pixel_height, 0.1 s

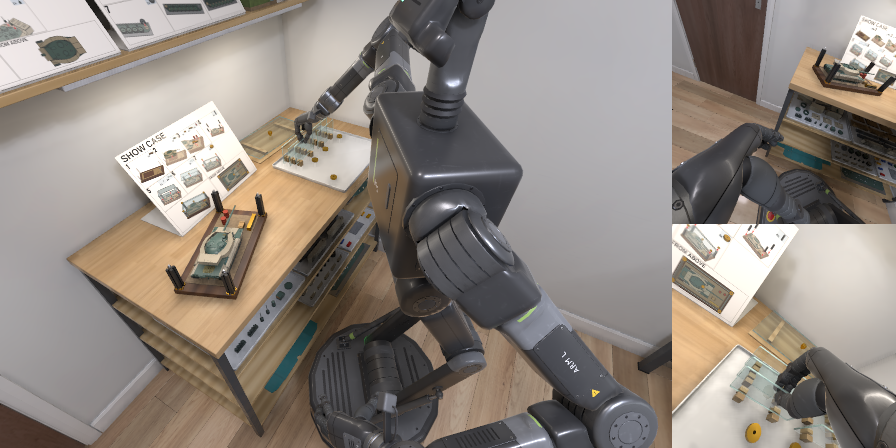R -125 702 1202, -6 100 3, -87 -7 49, 0, tips 14 41 124, 23 53 125, 6 54 125, -10 41 58, -21 38 54. L 35 750 243, 13 66 74, 98 -21 2, 96, tips 15 12 123, 21 -106 124, 4 -106 125, -13 -107 122, -28 -104 102. Base. Camera 804, 0 70 71, 100 -1 0

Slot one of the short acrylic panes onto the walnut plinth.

R303131140500500500500t504525489i498487495m500489494r500499500l501500500 L349398055500500500500 B500500500
